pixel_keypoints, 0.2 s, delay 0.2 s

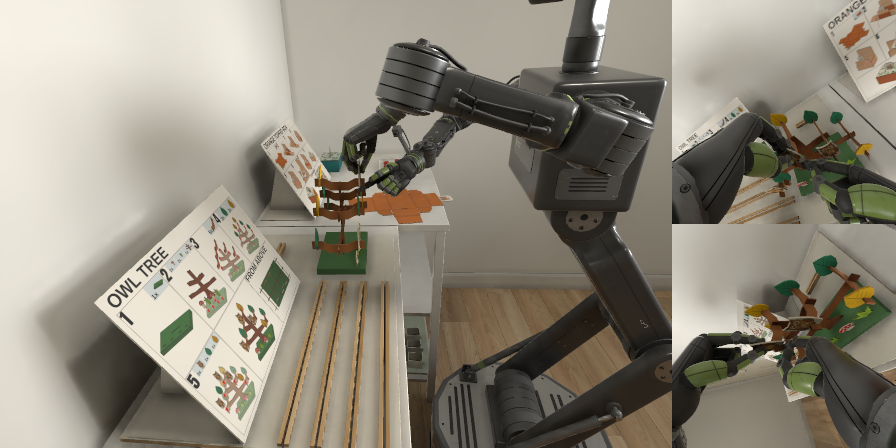R 120 -113 945, -24 19 -95, -76 58 30, 0, tips 33 78 95, 30 110 121, 5 40 64, -10 37 59, -22 37 55. L 58 -139 941, -1 88 47, 100 4 -4, 0, tips 15 -41 125, 23 -53 126, 7 -54 125, -10 -43 56, -22 -42 51. Base. Camera 554, -7 -89 -44

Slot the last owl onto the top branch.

R552427504551429504545436504t500501499i500499501m500500500r500500500l500500500 L524340499526414499518414499t503484494i498509497m499506497r500500500l501500500 B500500500
